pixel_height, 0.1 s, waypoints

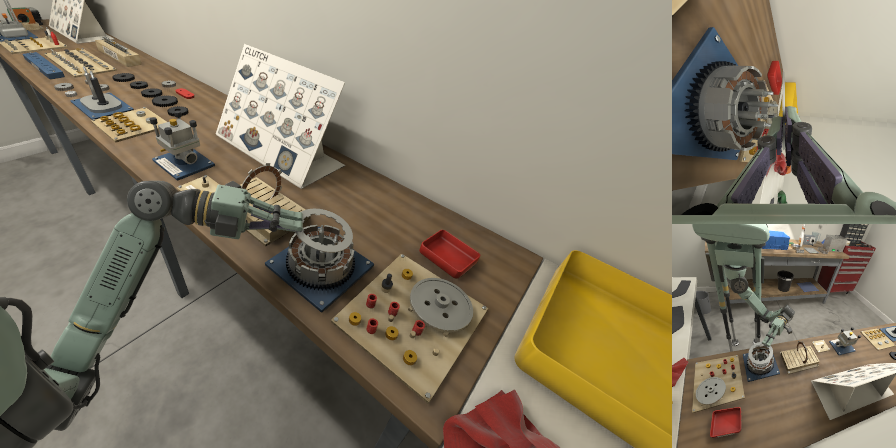R -48 424 473, 98 21 6, 21 -98 1, 2. Base. Camera 547, 5 66 75, 100 -8 0

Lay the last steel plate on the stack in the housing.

R292225116500500500498 B500500500
